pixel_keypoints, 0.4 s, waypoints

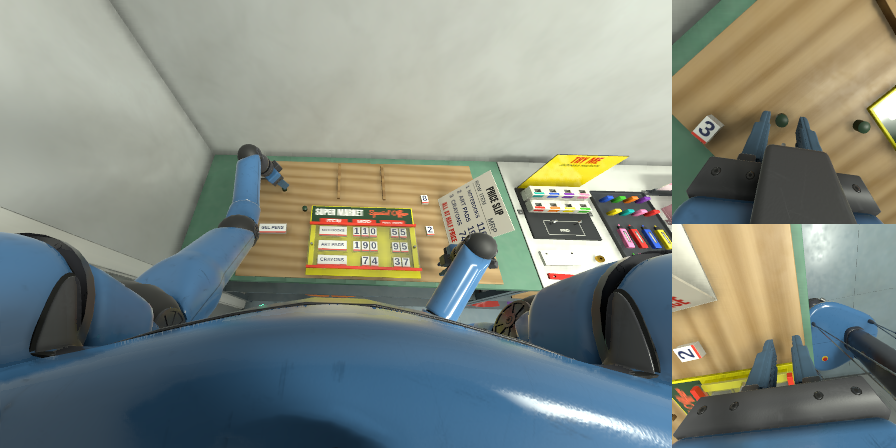R 379 159 790, 0 44 90, -3 90 -44, 24. L -230 -180 963, 27 23 94, 62 70 -35, 38. Base. Camera 1667, 0 -44 -90

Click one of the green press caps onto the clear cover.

R622550500605557500607575500 L433426536451450532444437532 B500500501
